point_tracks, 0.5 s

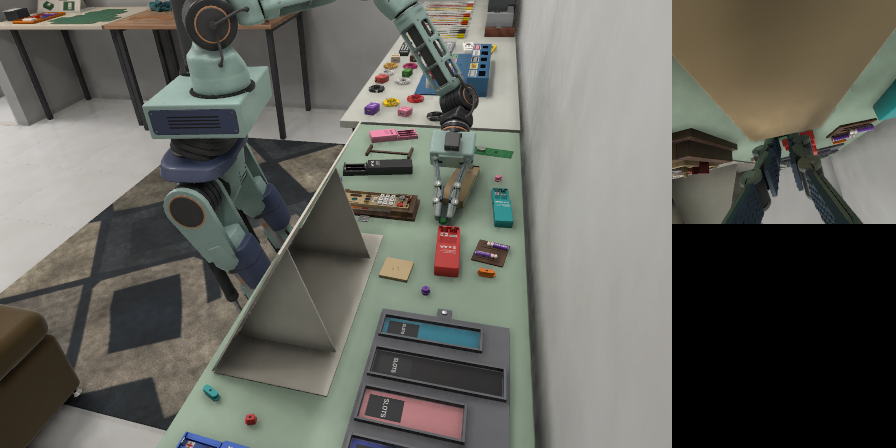R 233 -29 1027, -20 92 -34, 96 11 -27, 11. Base. Camera 588, -6 -83 -56
0: (450.0, 160.5, 1.067)
1: (435.9, 208.8, 1.031)
2: (450.9, 210.3, 1.023)
base: (0.000, 0.000, 0.000)

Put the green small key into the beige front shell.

0: (450.5, 154.7, 1.059)
1: (437.0, 203.3, 1.023)
2: (450.7, 204.6, 1.015)
